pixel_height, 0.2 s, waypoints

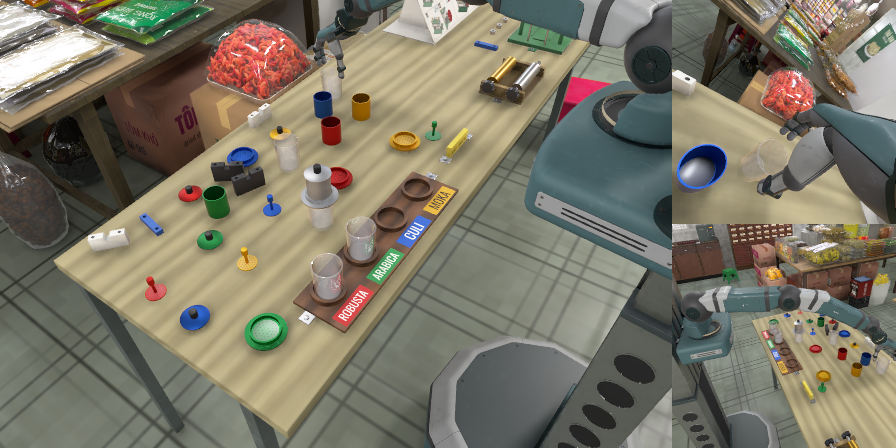R -45 683 1258, -1 100 1, -59 -1 81, 74, tips 15 1 124, 24 90 125, 6 91 125. Base. Camera 775, -3 71 70, 100 5 0

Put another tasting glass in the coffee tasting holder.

R330076062500500500483t500508500i500490500m500492500 B500500500
